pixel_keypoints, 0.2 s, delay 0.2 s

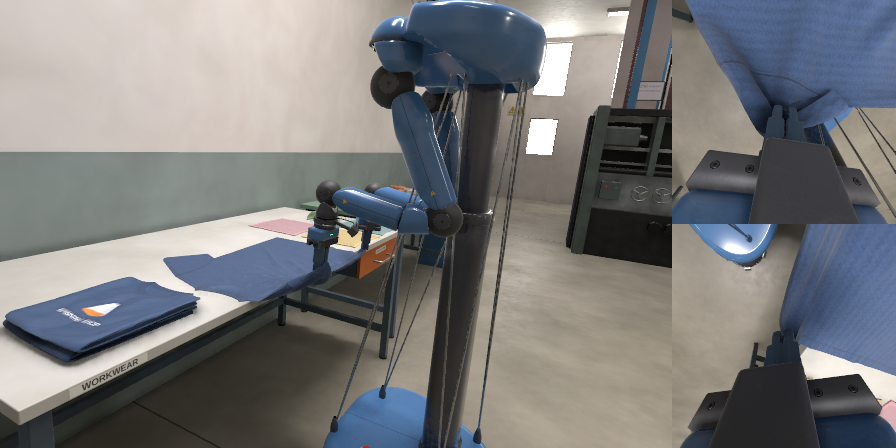R 117 89 1685, -14 96 24, -98 -9 -19, 3. L -49 128 1218, -13 96 23, 52 -13 84, 7. Base. Camera 1266, 7 -98 -20

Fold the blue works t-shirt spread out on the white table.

R528480503525524500523523503 L479490505474546505470548511 B500500500
